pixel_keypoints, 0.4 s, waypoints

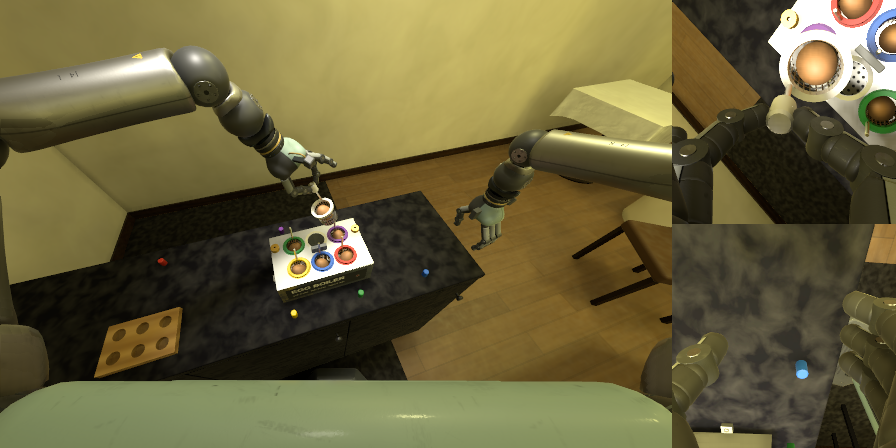R 429 27 722, 2 62 78, 42 71 -57, 77, tips 0 -49 145, 23 47 147, 0 46 147, -23 47 146. L -66 -102 586, 44 40 80, -52 84 -13, 11, tips 0 13 143, 23 -77 145, 0 -16 146, -23 -78 145. Base. Head 0 52. Camera 1614, 0 -62 -79

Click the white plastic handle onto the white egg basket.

R650473497619493502644530494t500499500i500500500m500501500r500500500 L444397498471446500475436498t500471482i500500500m500548465r500500500 B500500500 E500500
